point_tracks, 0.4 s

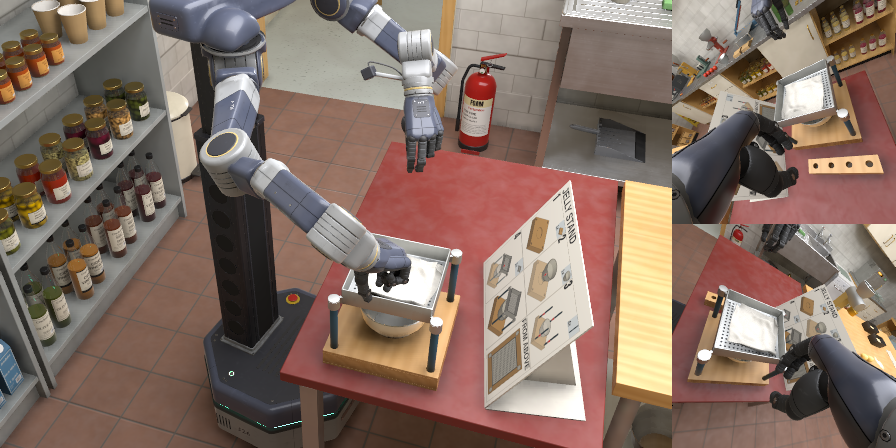R 69 112 1275, 1 77 64, 68 -47 56, 25, tips 15 27 124, 23 67 125, 6 67 126, -10 40 67, -21 39 60. L 162 -134 1569, 0 77 64, -11 -64 76, 25, tips 15 -27 124, 23 -66 126, 6 -67 125, -10 -41 66, -22 -39 60. Base. Camera 1205, 0 -77 -64
0: (376.6, 235.3, 1.199)
1: (366.2, 294.7, 1.263)
2: (383.1, 281.1, 1.288)
3: (0.015, 0.027, 0.124)
4: (0.023, 0.067, 0.125)
5: (0.006, 0.067, 0.126)
6: (-0.010, 0.040, 0.067)
7: (-0.021, 0.039, 0.060)
10: (415.2, 111.4, 1.492)
11: (409.4, 154.2, 1.586)
12: (413.4, 166.2, 1.552)
13: (0.015, -0.027, 0.124)
14: (0.023, -0.066, 0.126)
15: (0.006, -0.067, 0.125)
16: (-0.010, -0.041, 0.066)
17: (-0.022, -0.039, 0.060)
base: (0.000, 0.000, 0.000)

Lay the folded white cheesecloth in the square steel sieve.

0: (377.2, 233.9, 1.199)
1: (366.8, 293.4, 1.264)
2: (383.7, 279.9, 1.289)
4: (0.024, 0.067, 0.126)
5: (0.006, 0.066, 0.125)
6: (-0.010, 0.040, 0.066)
10: (415.3, 111.4, 1.492)
11: (409.5, 154.2, 1.587)
12: (413.5, 166.3, 1.552)
14: (0.024, -0.067, 0.126)
16: (-0.010, -0.041, 0.065)
17: (-0.021, -0.039, 0.059)
